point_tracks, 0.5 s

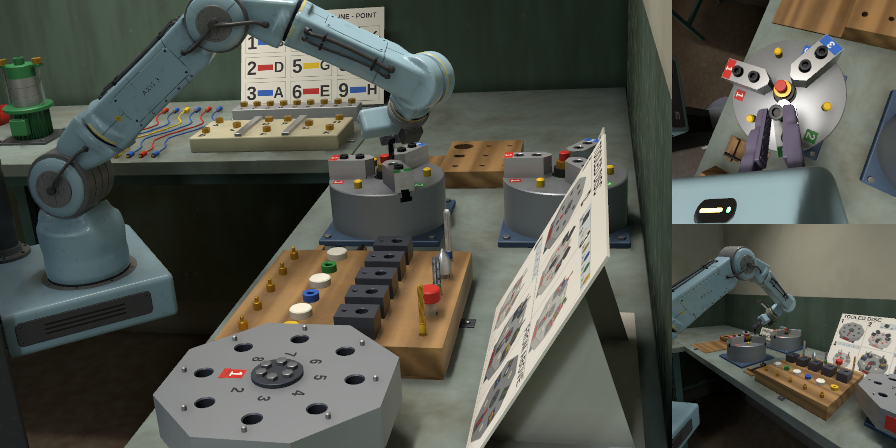R 104 -152 1672, -15 37 92, 96 -18 23, 15. Base. Camera 622, -9 -93 -35
0: (410.5, 102.4, 1.562)
1: (385.5, 137.2, 1.668)
2: (404.3, 134.0, 1.676)
base: (0.000, 0.000, 0.000)

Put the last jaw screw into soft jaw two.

0: (411.6, 109.4, 1.564)
1: (390.9, 142.3, 1.673)
2: (401.7, 140.3, 1.677)
